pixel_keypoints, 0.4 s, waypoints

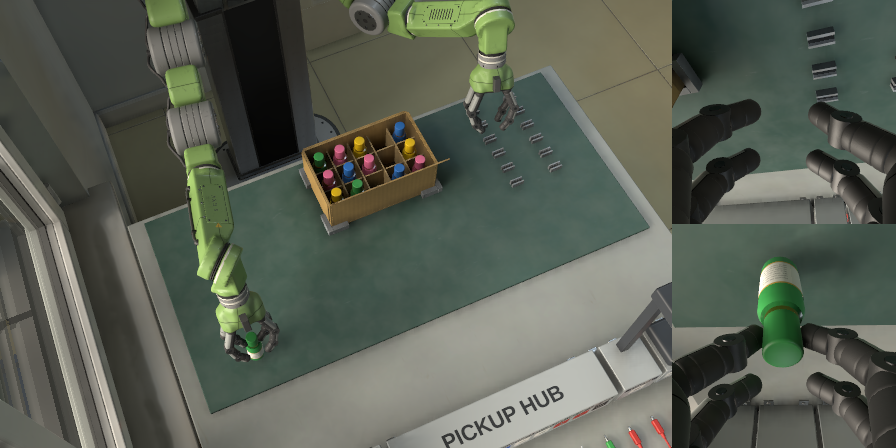R -167 248 1607, 18 71 68, 91 -38 15, 19, tips 19 -18 146, 18 17 147, -18 23 147, -18 -24 147. L 352 -233 1791, 10 78 62, 99 -15 3, 29, tips 18 23 146, 18 -23 147, -18 -24 147, -18 24 147. Base. Camera 1647, -4 -47 -88

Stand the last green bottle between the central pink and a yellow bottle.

R400588469413650471424640471t499508497i500488496m500500500r500501500 L653277500664343500641349500t500501500i500500500m500500500r500500500
